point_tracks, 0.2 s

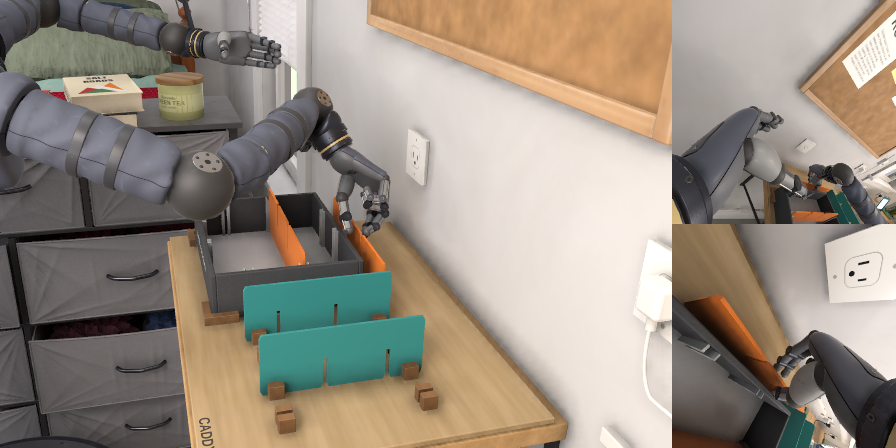R 46 8 1182, -3 97 -22, 94 10 32, 18, tips 9 20 125, 24 53 126, 6 51 126, -10 40 66, -21 39 60. L -179 -361 1458, 47 47 -75, -88 23 -41, 96, tips 15 12 123, 21 -106 124, 4 -106 125, -13 -107 122, -28 -104 102. Camera 1373, 2 -92 -39
0: (363.5, 160.5, 1.209)
1: (351.6, 226.5, 1.176)
2: (372.1, 228.8, 1.188)
3: (0.009, 0.020, 0.125)
4: (0.024, 0.053, 0.126)
5: (0.006, 0.051, 0.126)
6: (-0.010, 0.040, 0.066)
7: (-0.021, 0.039, 0.060)
10: (229.6, 35.5, 1.547)
11: (223.6, 54.5, 1.434)
12: (275.2, 47.7, 1.481)
13: (0.015, 0.012, 0.123)
14: (0.021, -0.106, 0.124)
15: (0.004, -0.106, 0.125)
16: (-0.013, -0.107, 0.122)
17: (-0.028, -0.104, 0.102)

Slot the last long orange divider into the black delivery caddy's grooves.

0: (362.9, 164.7, 1.206)
1: (358.1, 232.1, 1.179)
2: (369.1, 232.8, 1.185)
3: (0.015, 0.039, 0.122)
4: (0.022, 0.049, 0.124)
5: (0.006, 0.046, 0.123)
6: (-0.010, 0.040, 0.064)
7: (-0.021, 0.039, 0.058)
10: (230.6, 35.8, 1.547)
11: (224.7, 54.9, 1.433)
12: (276.3, 48.1, 1.481)
